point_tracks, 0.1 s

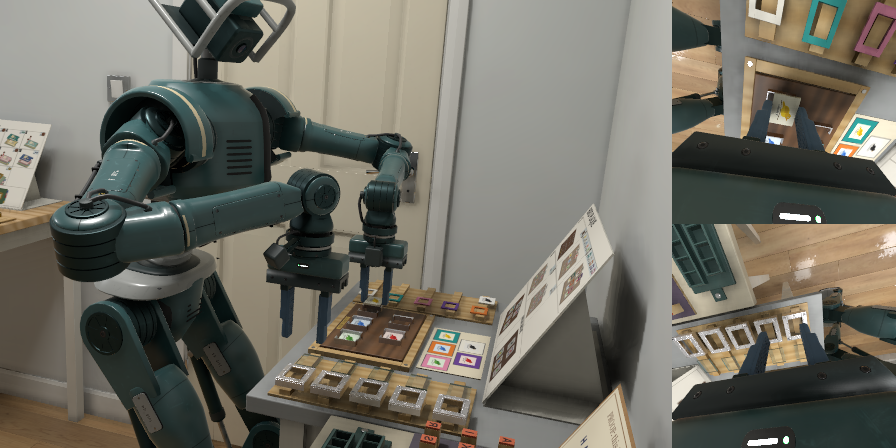R -47 158 969, -7 97 21, -96 -13 27, 43. L 79 149 1334, -5 97 23, 95 12 -28, 33. Base. Camera 1282, 6 -97 -22
0: (308.2, 251.7, 0.944)
1: (323.6, 333.6, 0.961)
2: (283.5, 326.5, 0.978)
10: (378.0, 239.1, 1.307)
11: (386.6, 298.0, 1.327)
12: (361.4, 294.0, 1.342)
base: (0.000, 0.000, 0.000)

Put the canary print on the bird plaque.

0: (308.2, 251.7, 0.944)
1: (323.6, 333.6, 0.961)
2: (283.5, 326.4, 0.978)
10: (374.8, 240.5, 1.303)
11: (381.9, 299.4, 1.324)
12: (359.4, 295.8, 1.337)
